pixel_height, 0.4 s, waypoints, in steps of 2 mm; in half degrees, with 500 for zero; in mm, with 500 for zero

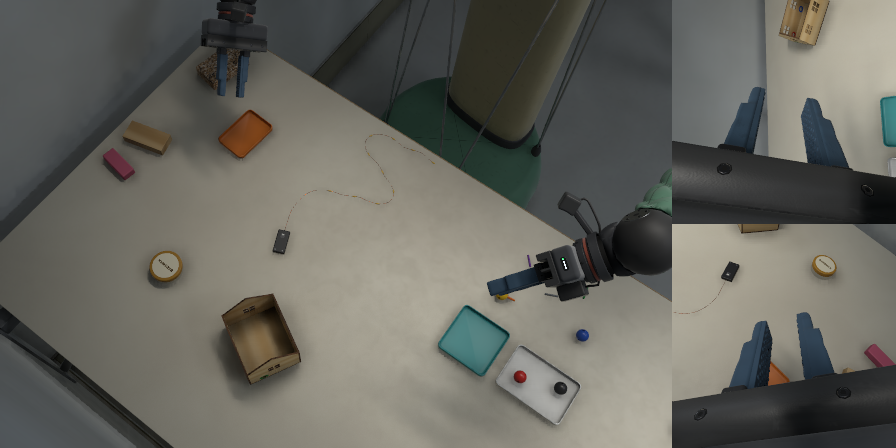R -188 1118 776, -9 57 -82, -91 -38 -17, 24. L 244 1008 357, -84 53 -12, 48 83 29, 34. Camera 2114, 0 91 41, 100 0 0

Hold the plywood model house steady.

R287100484527477506500 L458288542453529472500
